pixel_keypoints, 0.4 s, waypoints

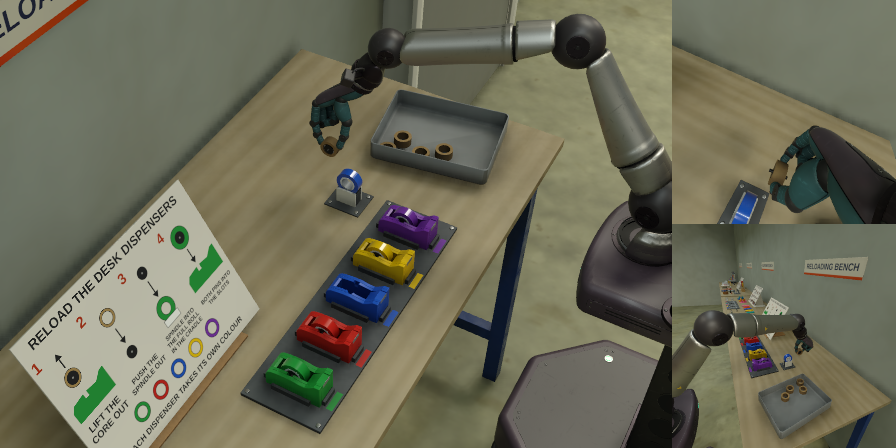R -12 -169 2014, -3 90 43, -86 -24 46, 17, tips 15 24 124, 15 69 125, 6 45 63, -10 43 56, -22 42 51. Base. Camera 1440, 0 -70 -72

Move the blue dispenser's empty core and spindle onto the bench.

R489293548493375547485373544t501510498i501489498m500500500r500500500l501499500 B500500500
